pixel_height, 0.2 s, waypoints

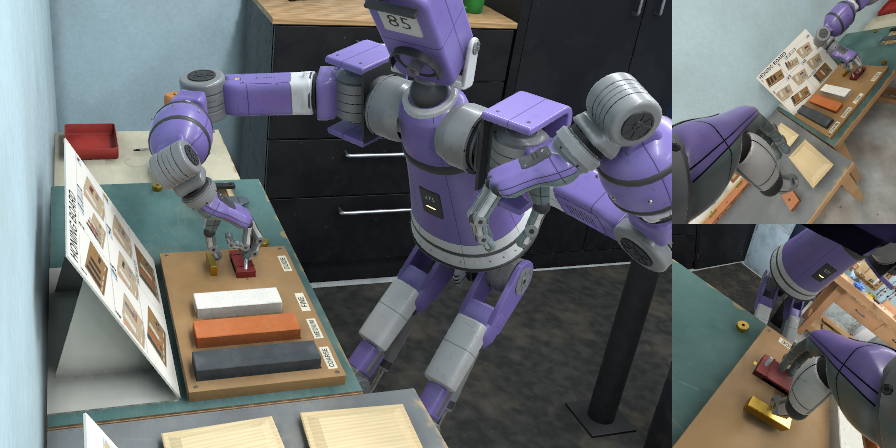R -132 785 1381, 0 100 0, 96 0 29, 38, tips 16 27 123, 24 80 125, 6 80 125, -10 41 66. L 271 494 974, 0 100 0, 100 0 -6, 30, tips 15 -24 124, 21 -69 126, 4 -69 125, -12 -70 122. Base. Camera 834, 4 45 89, 100 -9 0

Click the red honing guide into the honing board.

R225244069500500500540t498460499i500500500m500500500r500500500 L503235340500500500501t500500500i500500500m500500500r500500500 B500500500
